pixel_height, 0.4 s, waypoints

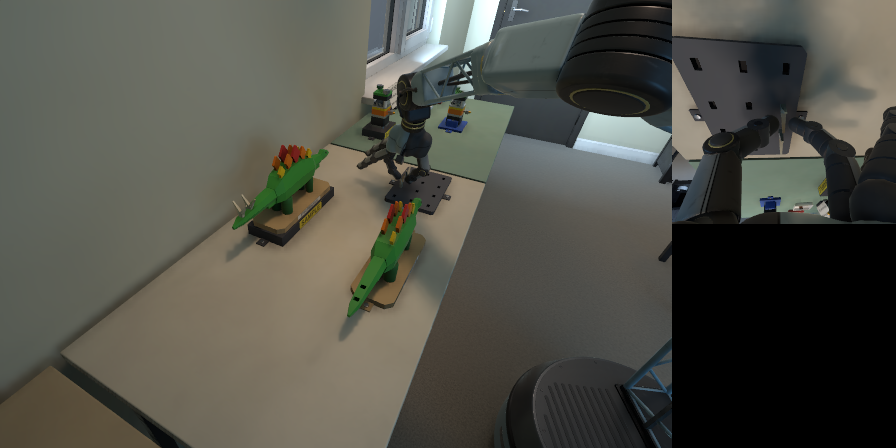R 212 521 913, 5 96 26, -89 -8 44, 12, tips 0 -19 176, 30 125 157, 0 16 178, -30 125 157. Base. Camera 569, 2 61 79, 100 -2 0

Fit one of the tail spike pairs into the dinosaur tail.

R403174048500500500488t500508500i500500500m500493500r500500500
